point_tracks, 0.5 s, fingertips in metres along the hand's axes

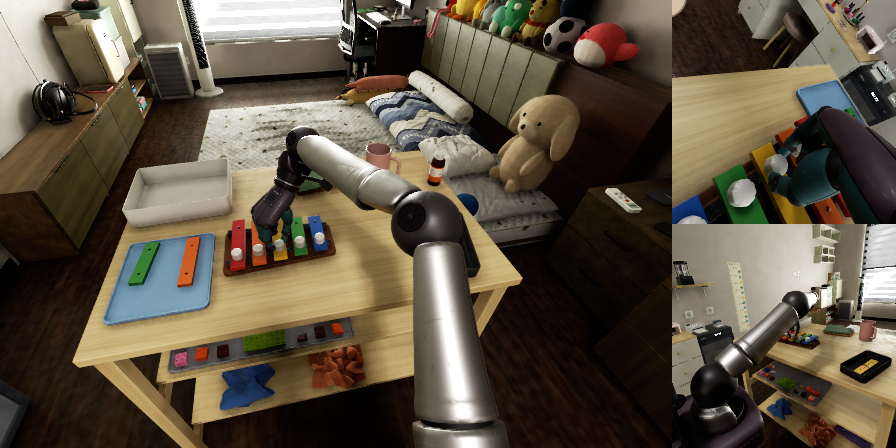R -137 43 774, 0 74 67, -70 48 -53, 8, tips 14 30 124, 16 63 125, 7 44 71, -10 40 63, -21 39 57. Camera 612, 0 -75 -67
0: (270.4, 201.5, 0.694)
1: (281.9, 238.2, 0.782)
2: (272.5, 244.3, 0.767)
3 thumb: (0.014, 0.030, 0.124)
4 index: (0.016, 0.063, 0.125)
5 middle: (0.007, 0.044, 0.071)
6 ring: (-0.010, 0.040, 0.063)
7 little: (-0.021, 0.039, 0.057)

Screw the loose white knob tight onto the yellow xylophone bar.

0: (270.7, 200.9, 0.693)
1: (281.2, 242.4, 0.769)
2: (274.0, 239.9, 0.776)
3 thumb: (0.016, 0.042, 0.121)
4 index: (0.017, 0.052, 0.122)
5 middle: (0.007, 0.044, 0.066)
6 ring: (-0.010, 0.040, 0.058)
7 little: (-0.021, 0.040, 0.054)
